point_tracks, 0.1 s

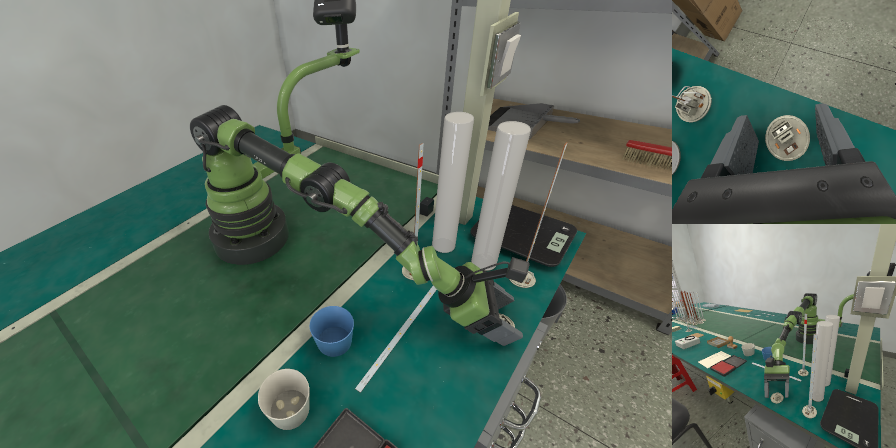R 283 158 623, 81 52 26, -17 64 -75, 62. Camera 1313, -9 -77 -63
0: (451.0, 282.3, 0.592)
1: (499.0, 297.5, 0.654)
2: (507.3, 337.8, 0.592)

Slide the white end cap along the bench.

0: (451.0, 282.3, 0.592)
1: (500.2, 303.4, 0.644)
2: (505.8, 330.9, 0.602)
